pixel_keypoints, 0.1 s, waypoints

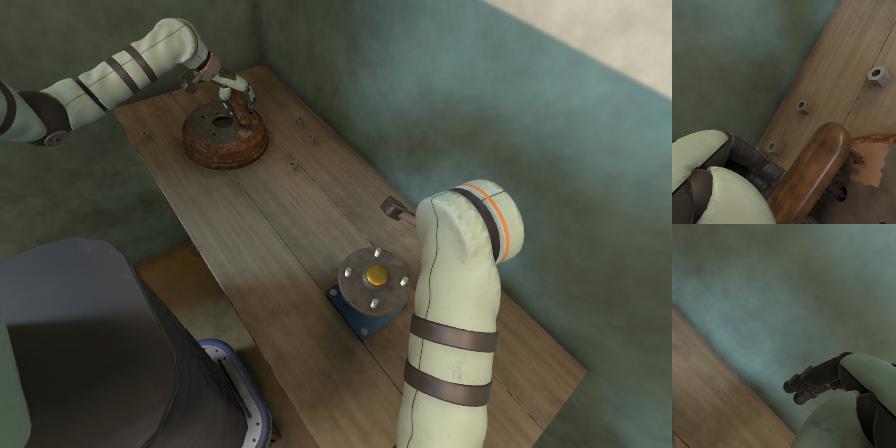R 166 51 482, -10 57 82, 78 -46 41, 81, tips 13 -10 103, 18 89 104, 3 90 105. L -243 -286 832, -12 52 84, -94 21 -27, 17, tips 16 -25 103, 17 -56 104, 4 -55 104. Base. Camera 632, 10 -57 -82

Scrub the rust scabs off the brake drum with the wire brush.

R651478499589578499633526499t500500500 L396265502394332500412329503t500502500i500497500m500498500 B500500500
